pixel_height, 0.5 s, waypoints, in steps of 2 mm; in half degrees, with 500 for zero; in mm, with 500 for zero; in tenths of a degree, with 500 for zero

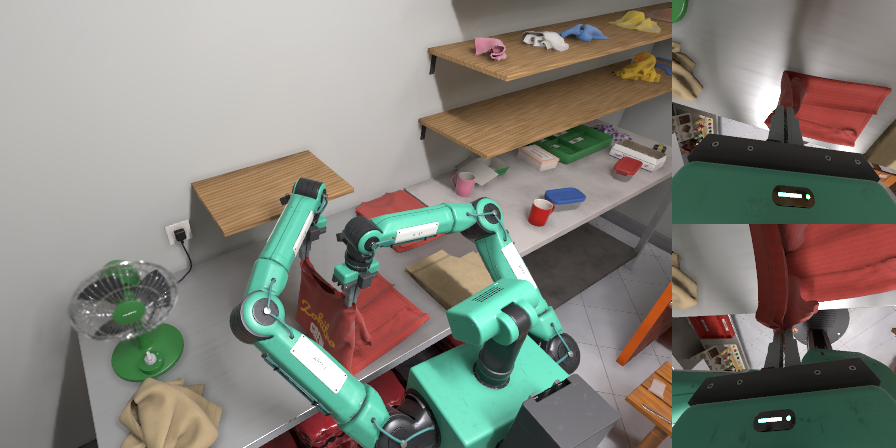R 44 830 749, -11 99 -9, 79 15 59, 4. L -89 830 928, -10 99 -8, 79 13 60, 2. Base. Camera 1974, 0 61 79, 100 -1 0

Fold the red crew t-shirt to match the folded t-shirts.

R347301572500500500497 L301254572500500500499 B502494500
